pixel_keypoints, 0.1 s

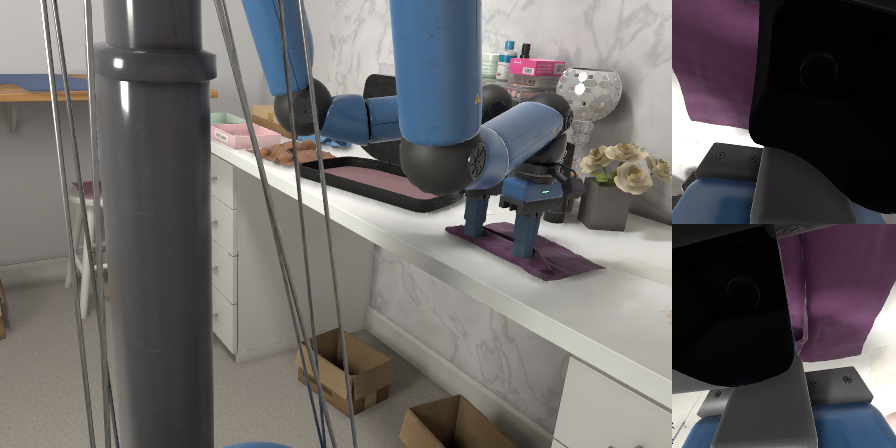R 313 43 1006, -6 94 32, 85 -12 51, 0. L 252 10 1098, -5 94 33, -85 13 -51, 0. Base. Camera 1126, 6 -94 -32

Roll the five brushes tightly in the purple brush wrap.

R697429500 L645408499632504499640502499 B500500500
